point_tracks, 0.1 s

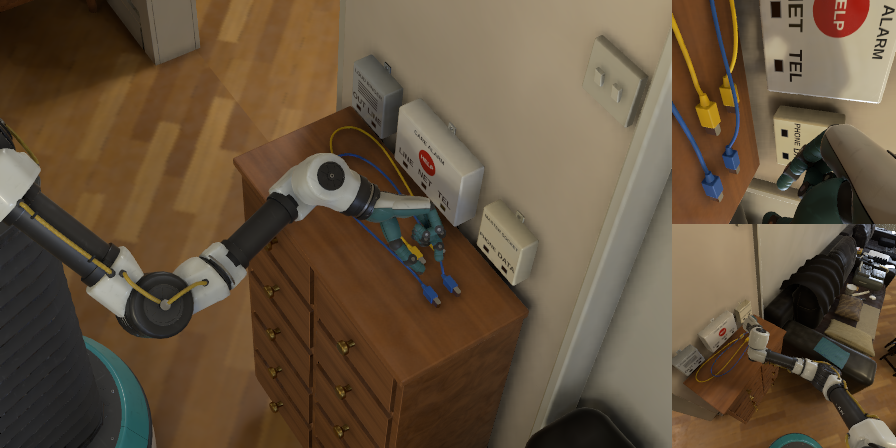R 145 56 1759, 46 88 14, 79 -47 38, 12, tips 15 28 124, 15 66 125, 6 44 74, -10 40 66, -22 39 60. Base. Camera 1511, 2 -61 -79
0: (392.6, 190.9, 1.742)
1: (419.3, 263.3, 1.753)
2: (434.8, 253.4, 1.765)
3: (0.015, 0.028, 0.124)
4: (0.015, 0.066, 0.125)
5: (0.006, 0.044, 0.074)
6: (-0.010, 0.040, 0.066)
7: (-0.022, 0.039, 0.060)
base: (0.000, 0.000, 0.000)

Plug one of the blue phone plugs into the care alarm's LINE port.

0: (392.0, 195.7, 1.751)
1: (418.6, 267.7, 1.761)
2: (433.9, 258.0, 1.773)
4: (0.015, 0.065, 0.126)
6: (-0.010, 0.041, 0.066)
7: (-0.021, 0.039, 0.060)
base: (0.000, 0.000, 0.001)
